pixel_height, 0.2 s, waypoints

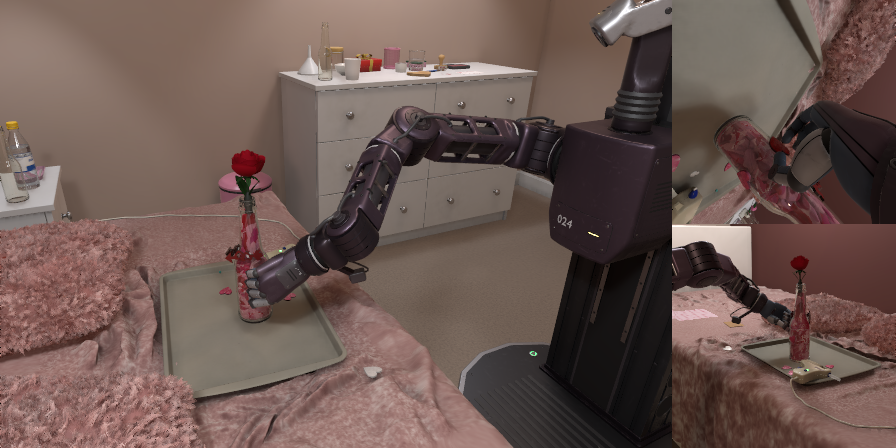R -126 431 690, -59 43 69, -58 37 -72, 6, tips 14 26 91, 15 52 92, 5 36 62, -9 35 55, -18 34 49. Camera 514, 0 42 91, 100 -1 0

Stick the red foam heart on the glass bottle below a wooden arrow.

R260283084500500500499t500500500i500500500m500500500r500499500l500500500
